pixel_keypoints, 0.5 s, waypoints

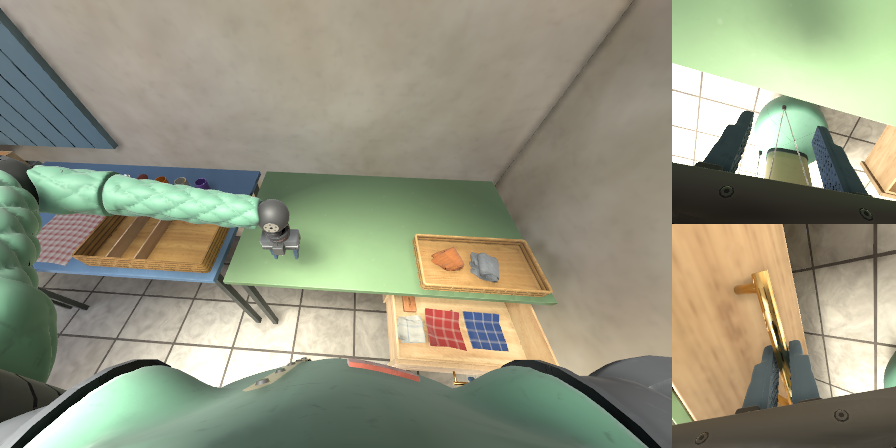R 483 567 795, 4 -11 99, -5 99 11, 12. L -168 106 760, 0 61 79, 100 1 0, 58. Base. Head 0 52. Camera 1667, 0 -61 -79

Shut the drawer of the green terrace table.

R637684651621651630621658629 L443515500 B500500500 E501500
